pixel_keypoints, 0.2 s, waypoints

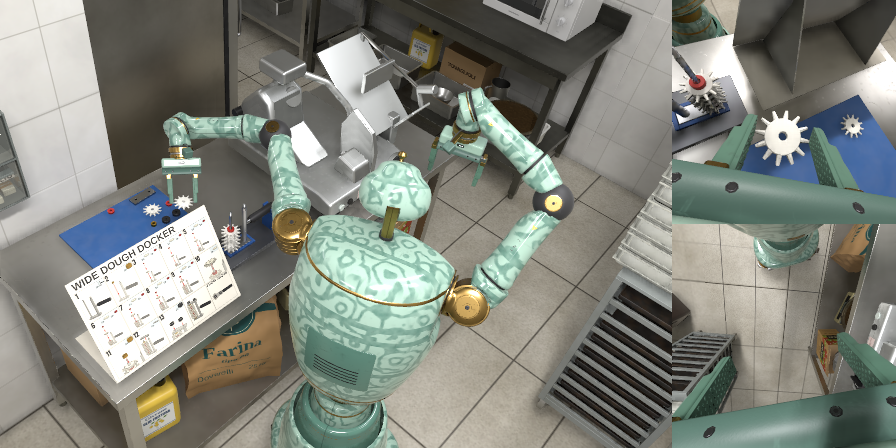R 304 -133 1650, -11 70 71, -91 -36 22, 110. L -450 -73 1869, 4 100 7, -97 5 -22, 57. Base. Camera 1498, 11 -70 -71

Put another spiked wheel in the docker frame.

R627368500639435500592411500 L349398492344461492367455495 B500500499
